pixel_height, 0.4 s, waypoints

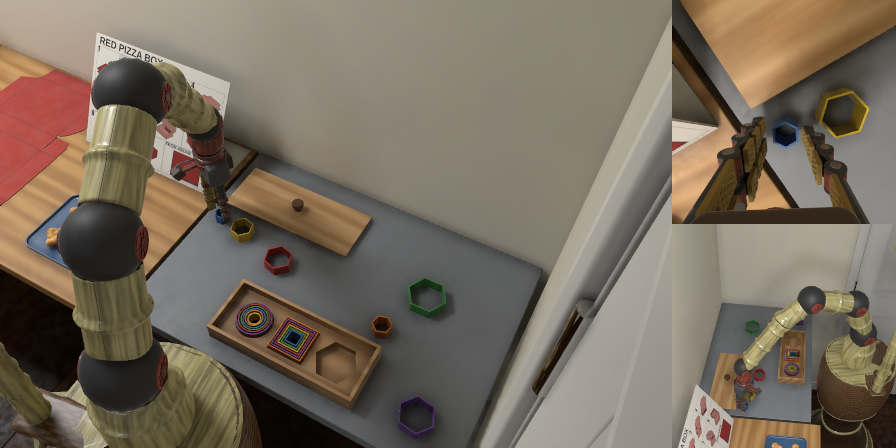R -280 1209 1025, 0 100 -1, 55 -1 -84, 42. Base. Camera 1253, 0 78 63, 100 0 0

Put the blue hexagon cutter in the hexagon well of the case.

R220208040500500500482 B500500500
